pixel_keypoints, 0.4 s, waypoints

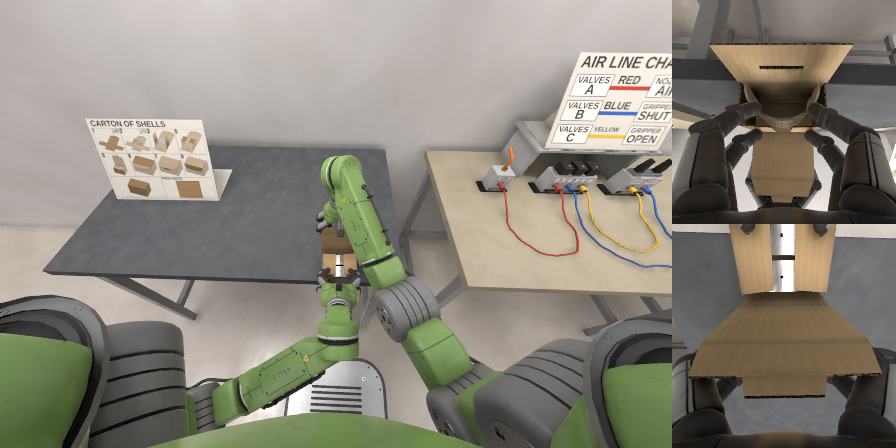R 12 25 723, 0 55 84, -100 1 -1, 48, tips 19 -32 131, 18 32 131, -18 32 130, -18 -32 130. L 9 158 679, 2 -25 97, -100 -2 2, 51, tips 18 34 147, 18 -34 146, -18 -34 146, -18 34 147. Base. Head 2 54. Camera 701, 0 -59 -81

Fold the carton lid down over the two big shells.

R507495474511529476493530466t500500500i500500499m500500500r500500499 L502611501489577501515578501t500500500i500500500m500500501r500500500 B500500500
